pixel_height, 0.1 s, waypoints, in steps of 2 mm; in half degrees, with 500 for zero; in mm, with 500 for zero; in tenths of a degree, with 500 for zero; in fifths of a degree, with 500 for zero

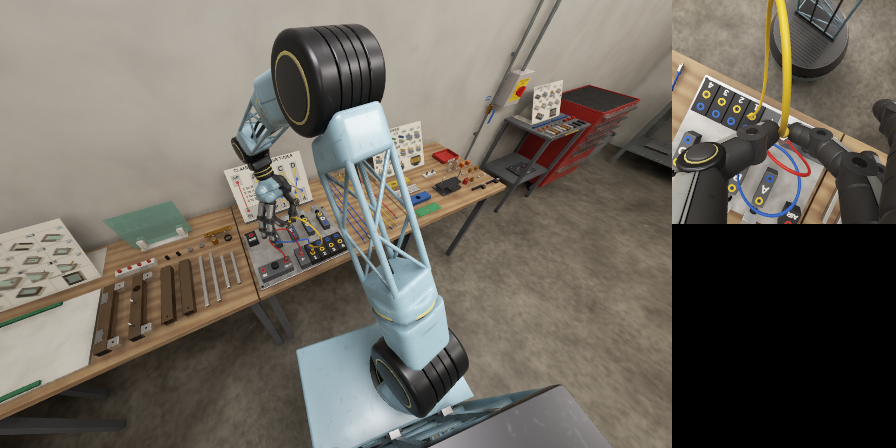R -174 617 562, 30 92 -25, -63 0 -78, 5, tips 0 -16 175, 30 95 176, 0 13 177, -30 95 176. Base. Head -17 49. Camera 1835, 0 75 66, 100 0 0

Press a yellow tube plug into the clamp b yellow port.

R285206615501540502495t500521490i500501500m500468483r500500500 B500500500 E501500
